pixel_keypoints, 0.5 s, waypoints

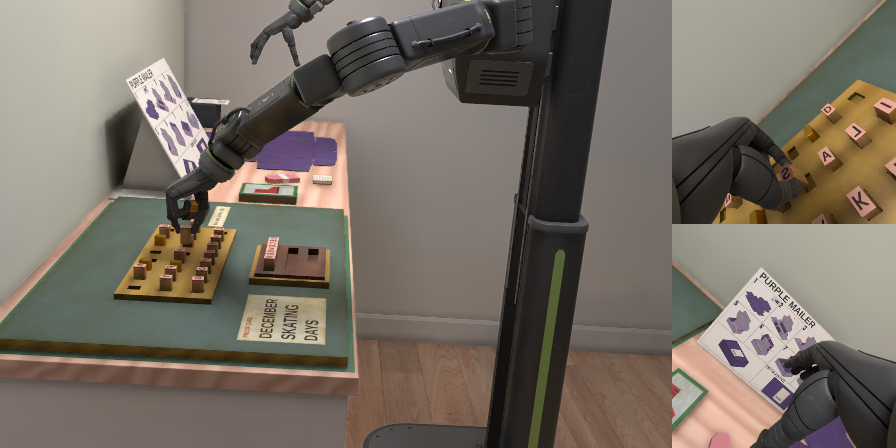R -140 -378 1984, -6 95 30, -100 -5 -2, 81, tips 13 -10 103, 18 89 104, 3 90 105, -11 90 102, -24 88 86. L -262 7 1487, -6 95 30, 100 6 1, 6, tips 13 -26 104, 13 -52 105, 5 -37 57, -8 -33 52, -18 -33 46. Base. Camera 1343, 6 -95 -30

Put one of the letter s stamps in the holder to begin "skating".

R441178500 L406383504409484504398482504t501489497i502512496m500500497r500500497l500499498 B500500500
